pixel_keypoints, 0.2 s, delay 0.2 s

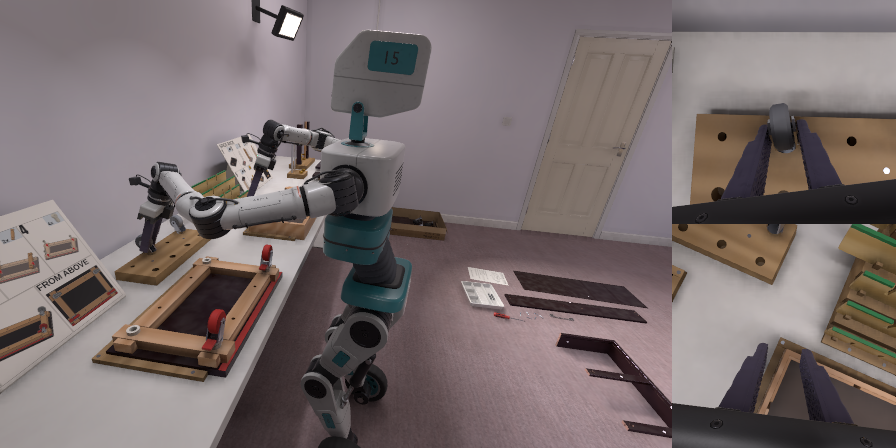R -325 -112 1248, -40 86 31, -13 -39 91, 40. L -608 68 1055, -40 85 35, -2 -39 92, 32. Base. Camera 569, 6 -92 -39

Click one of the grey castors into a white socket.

L320480497315523491309531504 B500500500
